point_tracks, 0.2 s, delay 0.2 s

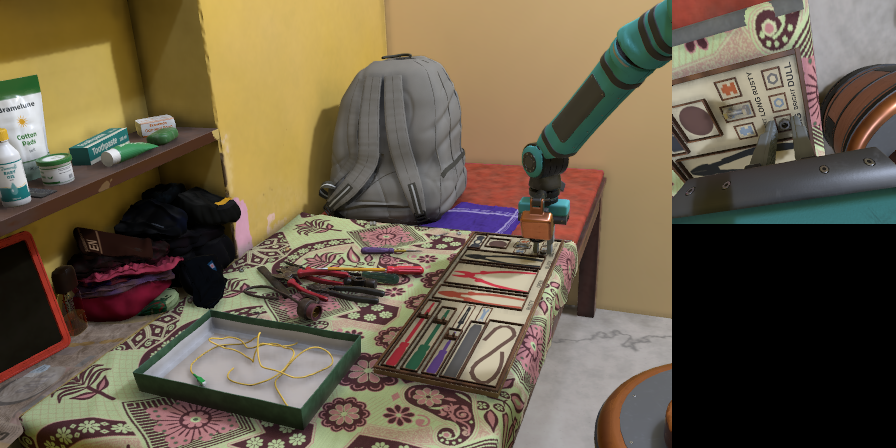R 500 58 1666, 9 93 36, 90 9 -44, 20. Base. Camera 725, -8 -93 -36
0: (543.0, 200.1, 1.623)
1: (533.3, 246.0, 1.675)
2: (550.5, 247.7, 1.657)
base: (0.000, 0.000, 0.000)

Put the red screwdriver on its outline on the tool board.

0: (543.1, 191.4, 1.614)
1: (533.1, 237.7, 1.667)
2: (550.3, 239.4, 1.649)
